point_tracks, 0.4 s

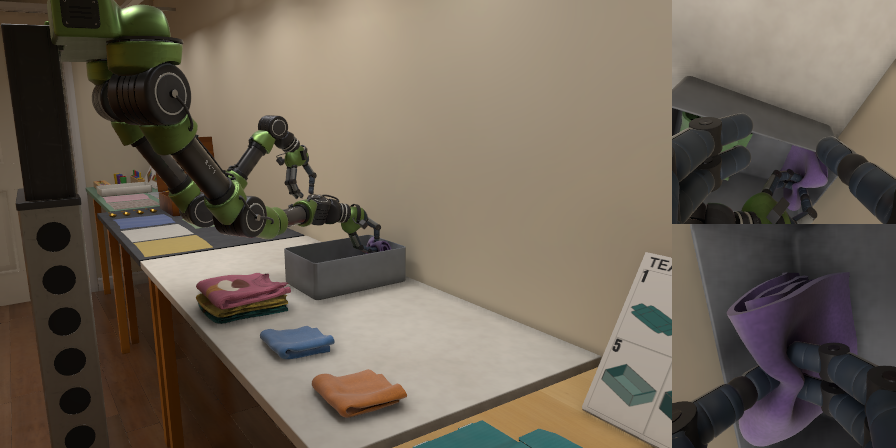R 121 69 1762, 59 71 38, -68 69 -24, 3, tips 0 -10 142, 12 10 144, -12 11 144. L -104 -106 1837, 21 97 15, 65 -26 72, 41, tips 0 30 146, 12 -28 147, -12 -29 147. Base. Camera 538, -3 -98 -21
0: (351.5, 217.4, 1.717)
1: (375.9, 242.2, 1.765)
2: (370.9, 247.3, 1.760)
3: (0.000, -0.010, 0.142)
4: (0.012, 0.010, 0.144)
5: (-0.012, 0.011, 0.144)
10: (295.2, 154.7, 1.819)
11: (309.8, 188.7, 1.859)
12: (297.0, 192.6, 1.815)
13: (0.000, 0.030, 0.146)
14: (0.012, -0.028, 0.147)
15: (-0.012, -0.029, 0.147)
base: (0.000, 0.000, 0.000)

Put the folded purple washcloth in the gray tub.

0: (348.1, 223.5, 1.715)
1: (370.8, 250.2, 1.761)
2: (366.3, 254.4, 1.756)
3: (0.000, 0.014, 0.128)
4: (0.012, -0.009, 0.135)
5: (-0.012, -0.009, 0.135)
10: (295.2, 154.7, 1.820)
11: (309.8, 188.7, 1.859)
12: (297.0, 192.6, 1.816)
14: (0.012, -0.027, 0.147)
